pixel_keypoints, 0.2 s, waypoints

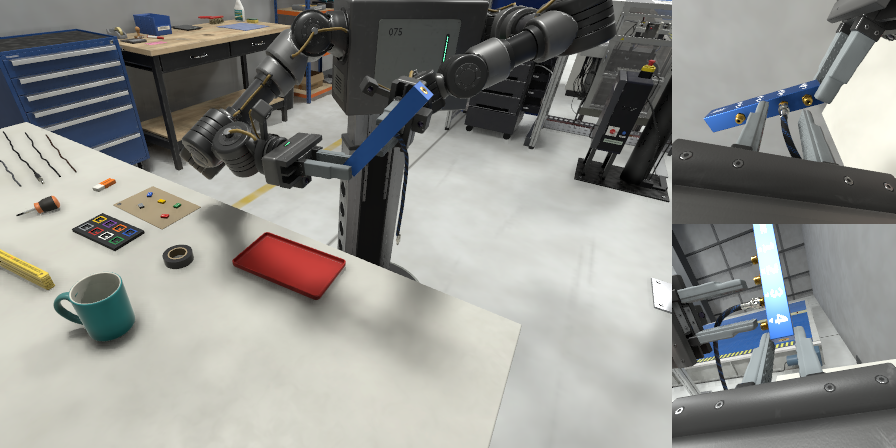R 19 -86 580, 89 21 -41, -45 53 -72, 24. L 70 -133 575, -45 54 -72, -9 77 63, 37. Camera 560, 3 -82 -57

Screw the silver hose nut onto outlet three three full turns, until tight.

R446399500514409485509418515 L572327505536386512557342501
